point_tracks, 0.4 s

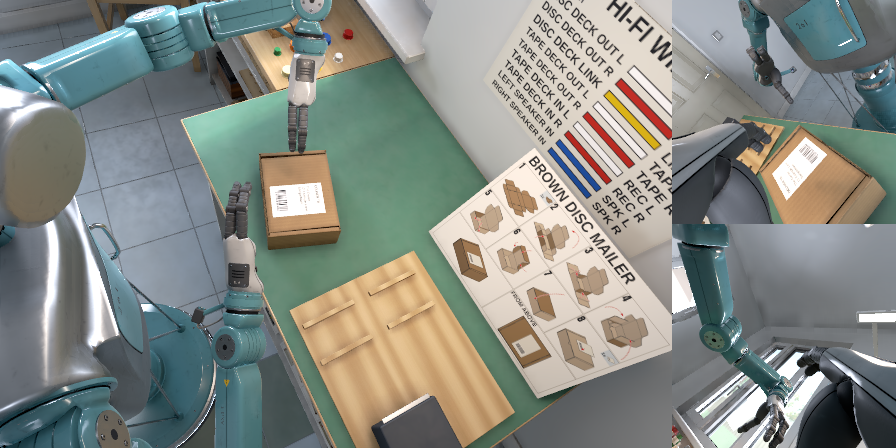R -158 -11 761, 7 -70 71, 3 -71 -70, 96, tips 15 -36 106, 21 130 107, 4 130 108. L -82 -217 870, -14 45 88, -1 -89 45, 96, tips 16 36 106, 21 -129 107, 4 -130 108. Base. Camera 1660, 14 -43 -89
0: (231.1, 268.5, 0.676)
1: (251.3, 238.9, 0.802)
2: (243.5, 192.6, 0.720)
3: (0.015, -0.036, 0.106)
4: (0.021, 0.130, 0.107)
5: (0.004, 0.130, 0.108)
10: (299.3, 74.4, 0.764)
11: (296.2, 97.2, 0.896)
12: (294.6, 141.0, 0.844)
13: (0.016, 0.036, 0.106)
14: (0.021, -0.129, 0.107)
15: (0.004, -0.130, 0.108)
base: (0.000, 0.000, 0.000)

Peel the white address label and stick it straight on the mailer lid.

done
